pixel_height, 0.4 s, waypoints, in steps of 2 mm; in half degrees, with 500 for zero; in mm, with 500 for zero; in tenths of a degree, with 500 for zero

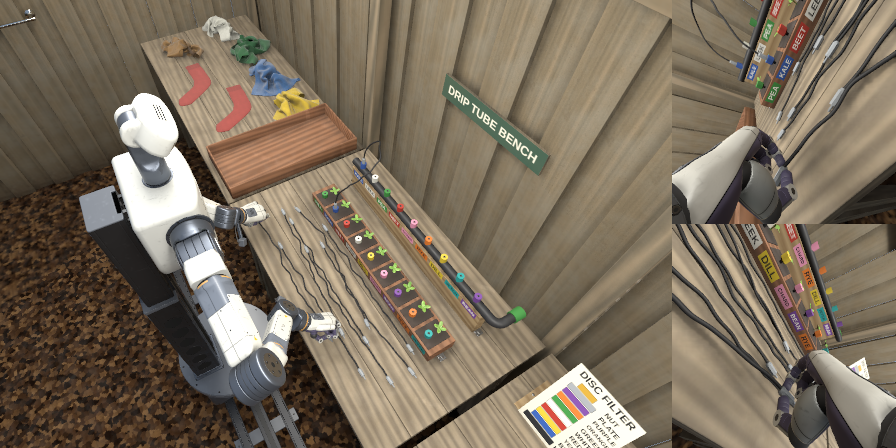R -30 1343 550, 27 90 -34, 86 -7 51, 0, tips 17 35 105, 18 57 107, 7 43 64, -9 41 57, -21 41 52. L -319 1342 1030, -13 90 41, -89 7 -45, 0, tips 21 -36 105, 19 -56 107, 7 -44 63, -10 -41 57, -22 -41 52. Base. Camera 2204, -1 80 60, 100 1 0

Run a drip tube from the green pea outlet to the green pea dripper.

R334305459534502505501t501510495i502489493m500501499r499501499l500501499 L271197459479496473500t499487493i503514493m500499498r499498499l500499498 B500500500
